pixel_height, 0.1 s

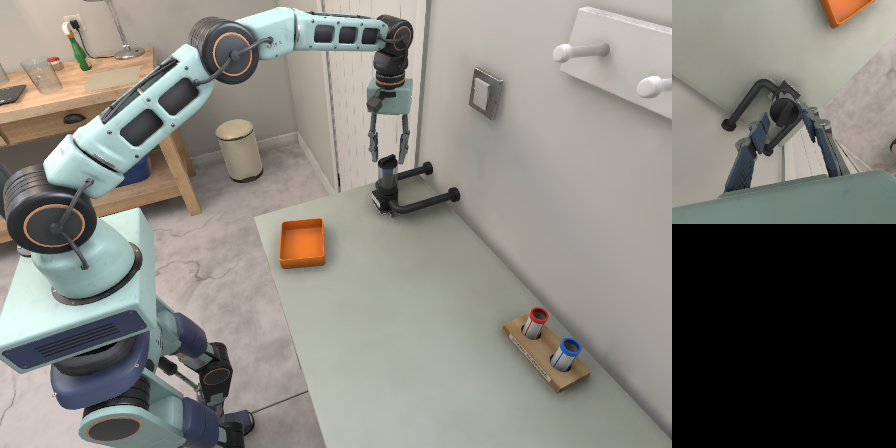R 91 529 829, -1 100 -1, -97 -1 26, 54. Base. Camera 697, -5 67 74, 100 8 0

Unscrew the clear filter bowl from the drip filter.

R387153168501539499500
